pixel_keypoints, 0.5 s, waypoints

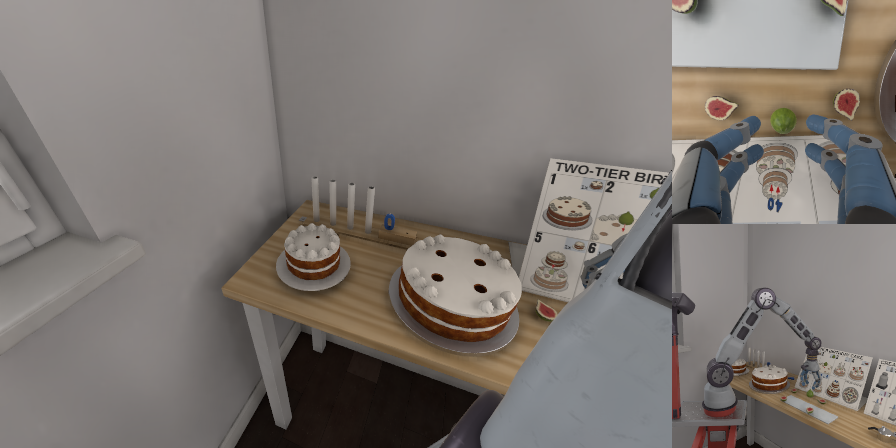R 536 140 556, 0 82 57, -92 -21 32, 50, tips 18 -33 147, 18 33 146, -18 33 146, -18 -33 146. Base. Head -26 34. Camera 507, 0 -82 -57

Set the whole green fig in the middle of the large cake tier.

R800565551788639544742621546t500501500i500499500m500499500r500501500
